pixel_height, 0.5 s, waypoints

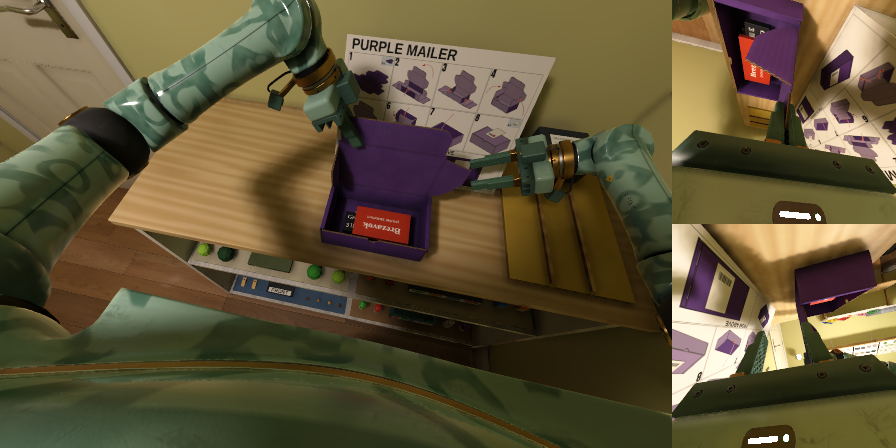R 300 447 364, -85 50 18, -21 0 -98, 48. L 38 363 380, 49 86 -11, 21 0 98, 3. Base. Camera 571, 0 88 48, 100 0 0

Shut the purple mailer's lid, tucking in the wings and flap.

R459181124500500500500 L356138208500500500497 B500500500
